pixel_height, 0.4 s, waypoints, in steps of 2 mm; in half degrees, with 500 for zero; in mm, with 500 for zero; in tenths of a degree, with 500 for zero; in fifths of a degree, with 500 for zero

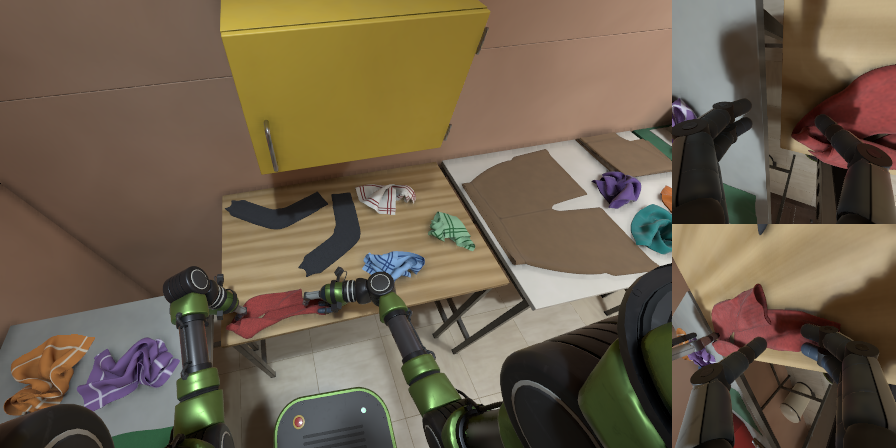R -66 867 313, -59 81 3, 81 59 -4, 37, tips 0 -28 146, 12 26 147, -12 26 147. L -339 865 271, -27 96 -5, 95 27 15, 70, tips 0 44 145, 12 -43 146, -12 -43 147. Base. Head -9 54. Camera 1678, 0 81 58, 100 0 0

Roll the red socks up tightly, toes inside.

R313304404500500500503t500500500i500505501m500504501 L221313419502500493495t500496500i500503500m500503500 B500500500 E500500
